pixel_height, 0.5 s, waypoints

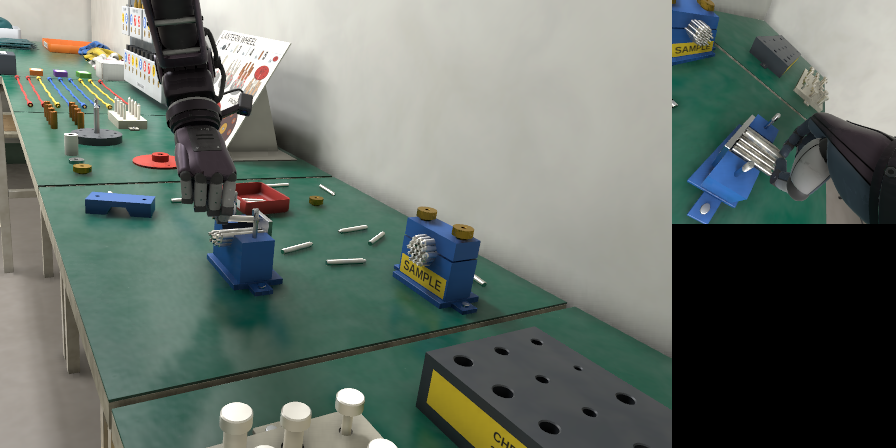R -119 243 668, 4 100 1, 46 -1 -89, 0, tips 15 29 90, 16 43 91, 6 38 53, -9 36 47, -18 35 43. Base. Camera 312, 4 32 95, 99 -11 0

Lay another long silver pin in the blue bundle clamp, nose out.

R217229061500500500501t500501501i500498499m500499503r500499502l500499502 B500500500
